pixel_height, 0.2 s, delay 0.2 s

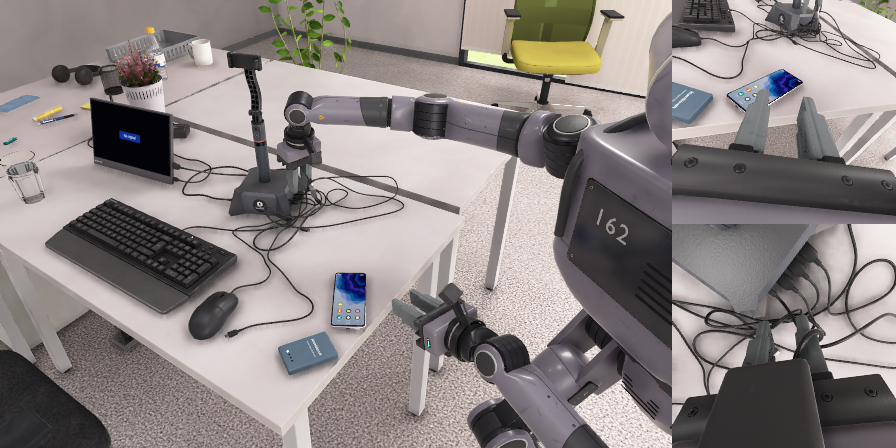R -113 660 1111, -9 99 13, 79 -1 61, 26. L 104 653 677, -55 23 80, 83 0 56, 30. Camera 752, -2 58 82, 100 3 0

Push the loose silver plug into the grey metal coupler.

R298175113500500500501 L407302099
